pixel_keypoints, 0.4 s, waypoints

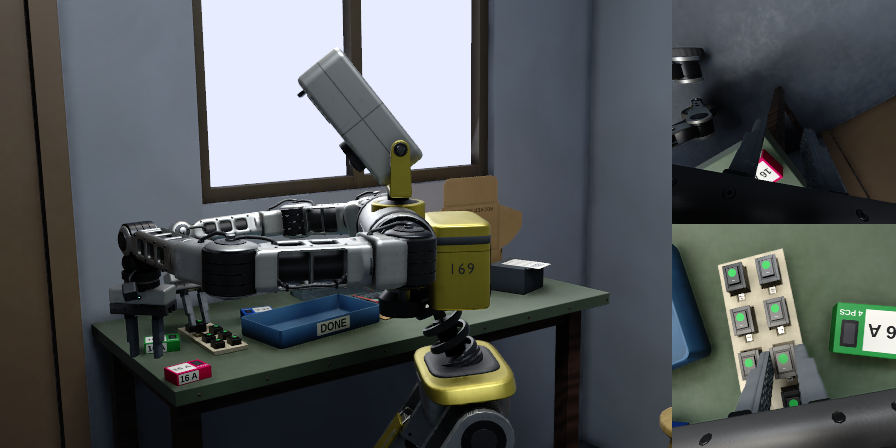R -318 223 1853, 24 95 -20, -84 11 -52, 23. L -348 232 1467, 3 99 16, -97 -1 23, 36. Base. Camera 557, -3 -99 -16

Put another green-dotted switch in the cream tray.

R353572500370643499356647501
